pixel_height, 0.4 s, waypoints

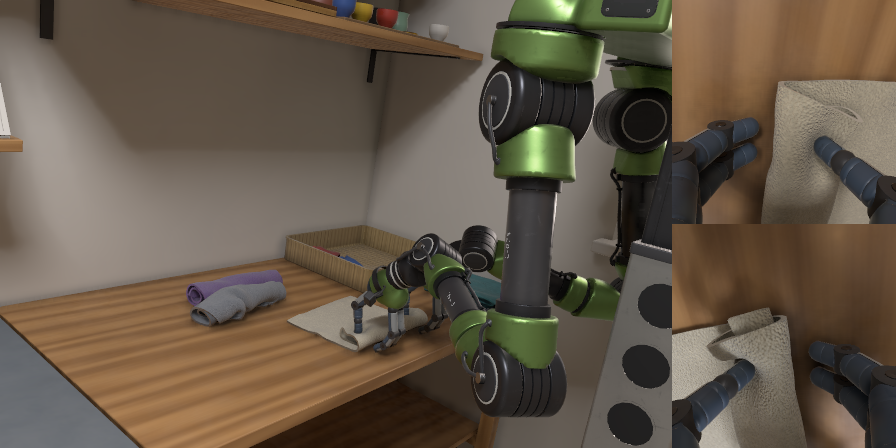R 252 507 1285, -16 98 14, 69 21 -69, 43, tips 0 -32 146, 12 28 147, -12 28 147. L 141 507 1163, -15 98 14, -76 -21 62, 44, tips 0 33 146, 12 -28 147, -12 -29 147. Base. Camera 533, 3 23 97, 99 -13 0

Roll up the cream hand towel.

R417307054495500495498t500502500i500500500m500500500 L371322054495500494498t500498500i500500500m500500500 B500500500
